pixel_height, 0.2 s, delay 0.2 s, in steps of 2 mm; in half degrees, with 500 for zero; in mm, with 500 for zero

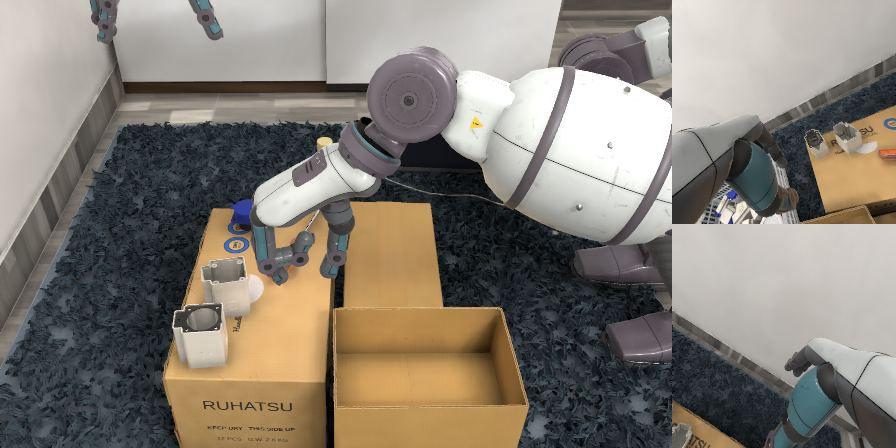R -235 341 843, 0 100 0, -100 0 -1, 119, tips 21 -13 152, 30 130 154, 6 130 155. L -41 513 560, 1 100 0, 98 -1 18, 21, tips 21 -27 154, 23 -83 155, 8 -54 93. Camera 925, 0 62 78, 100 0 0

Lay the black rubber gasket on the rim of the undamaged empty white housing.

R158027292500500500500 L236266189500492501480t501487498i501511497m500500499
